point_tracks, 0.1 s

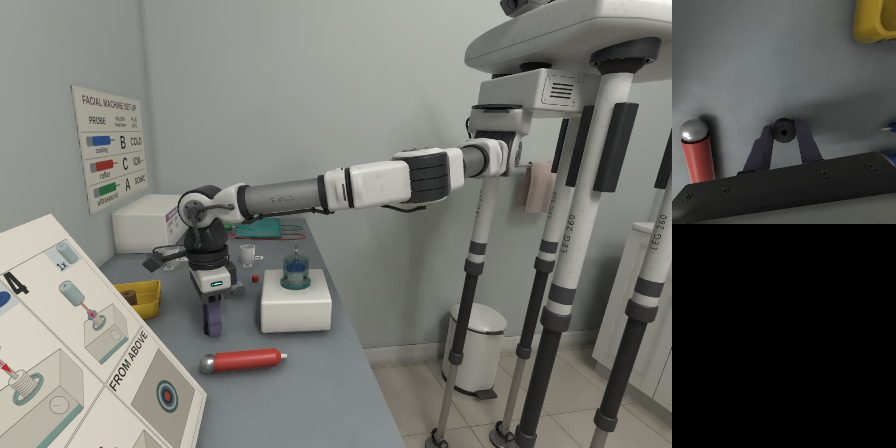R -230 186 611, -5 96 27, -54 -25 80, 31. Base. Camera 367, 5 -96 -26
0: (207.2, 263.1, 0.578)
1: (214.4, 330.1, 0.590)
2: (207.9, 316.5, 0.631)
base: (0.000, 0.000, 0.000)

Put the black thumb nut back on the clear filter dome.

0: (207.2, 262.9, 0.578)
1: (212.3, 325.7, 0.602)
2: (209.8, 320.3, 0.619)
